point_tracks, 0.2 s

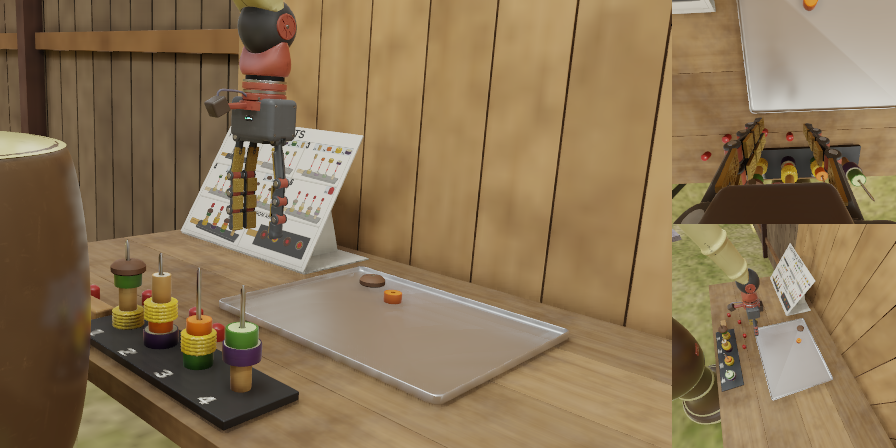R -114 -5 993, -6 98 20, 72 18 -67, 63. Base. Camera 372, 5 -98 -21
0: (261.5, 138.5, 0.970)
1: (240.5, 214.8, 1.021)
2: (276.4, 224.8, 0.965)
base: (0.000, 0.000, 0.000)

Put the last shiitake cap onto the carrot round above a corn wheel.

0: (287.6, 145.4, 1.013)
1: (266.9, 218.2, 1.065)
2: (302.6, 228.0, 1.009)
